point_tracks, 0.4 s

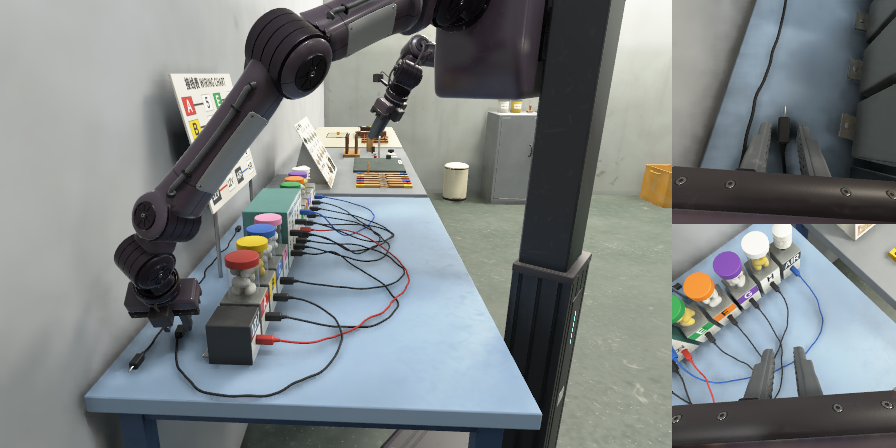R 119 -279 1411, -41 70 59, 63 -25 74, 20. L -290 183 833, -4 62 78, 100 -4 9, 27. Base. Camera 462, 0 -95 -31
0: (392.0, 100.1, 1.341)
1: (369.6, 133.9, 1.396)
2: (376.9, 132.6, 1.426)
10: (159.8, 289.7, 0.740)
11: (189.7, 322.2, 0.835)
12: (163.3, 323.7, 0.831)
base: (0.000, 0.000, 0.000)

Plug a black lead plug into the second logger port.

0: (392.1, 100.1, 1.341)
1: (369.7, 133.9, 1.396)
2: (377.0, 132.6, 1.426)
10: (161.8, 293.0, 0.748)
11: (190.9, 325.0, 0.844)
12: (164.8, 326.5, 0.840)
